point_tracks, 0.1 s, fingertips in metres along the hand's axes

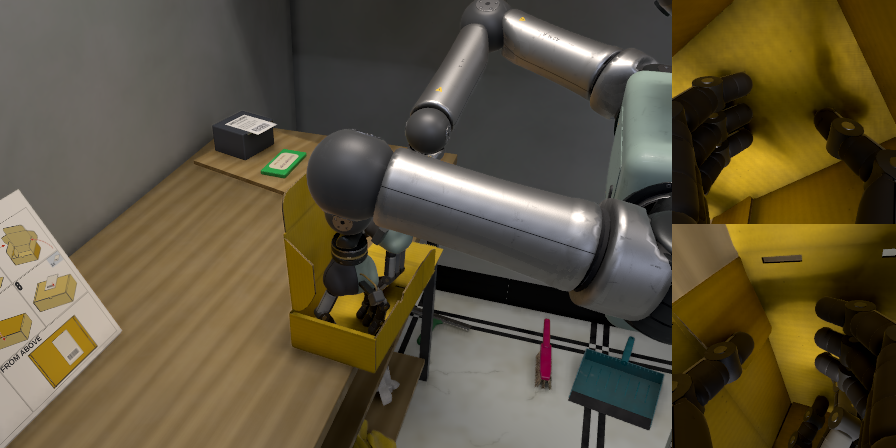R 48 91 1255, -43 75 51, 77 60 -22, 43, tips 0 -31 145, 23 30 147, 0 30 146, -23 30 147. L 26 175 1174, 2 84 54, -91 25 -34, 44, tips 0 31 145, 23 -30 147, 0 -31 147, -23 -31 147. Base. Camera 799, -2 -84 -54
0: (390.9, 224.1, 1.194)
1: (347.5, 261.3, 1.262)
2: (373.8, 282.0, 1.248)
3 thumb: (0.000, -0.031, 0.145)
4 index: (0.023, 0.030, 0.147)
5 middle: (0.000, 0.030, 0.146)
6 ring: (-0.023, 0.030, 0.147)
10: (348.8, 267.7, 1.109)
11: (333.1, 328.2, 1.163)
12: (365.9, 317.4, 1.185)
13 thumb: (0.000, 0.031, 0.145)
14 index: (0.023, -0.030, 0.147)
15 middle: (0.000, -0.031, 0.147)
16 ring: (-0.023, -0.031, 0.147)
base: (0.000, 0.000, 0.000)

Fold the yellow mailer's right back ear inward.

0: (388.5, 224.4, 1.194)
1: (345.4, 261.0, 1.263)
2: (371.9, 282.0, 1.249)
3 thumb: (0.000, -0.032, 0.145)
4 index: (0.023, 0.031, 0.147)
6 ring: (-0.023, 0.031, 0.147)
10: (348.3, 273.4, 1.115)
11: (332.4, 333.7, 1.169)
12: (367.5, 321.7, 1.192)
13 thumb: (0.000, 0.034, 0.146)
14 index: (0.023, -0.033, 0.148)
15 middle: (0.000, -0.032, 0.148)
